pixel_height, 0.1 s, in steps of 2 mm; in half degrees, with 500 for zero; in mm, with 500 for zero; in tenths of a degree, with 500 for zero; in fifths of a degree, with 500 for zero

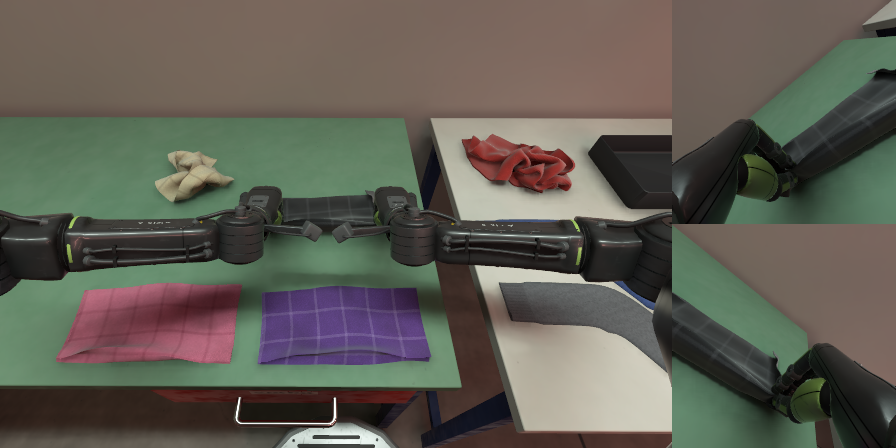R 94 533 429, -1 95 30, 0 -30 95, 0, tips 14 39 125, 22 50 126, 4 51 125, -13 47 122, -27 49 109. L -126 535 432, -1 96 30, 1 30 -96, 0, tips 16 -36 125, 23 -49 125, 4 -48 125, -13 -47 122, -28 -49 109. Base. Head 0 52. Camera 1403, 0 79 62, 100 0 0

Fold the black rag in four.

R379231427509501500500t503519493i498489495m501496498r500500500l500501500 L276231426510500500500t501480493i498511496m500505497r500499500l500500500 B500500500 E500500
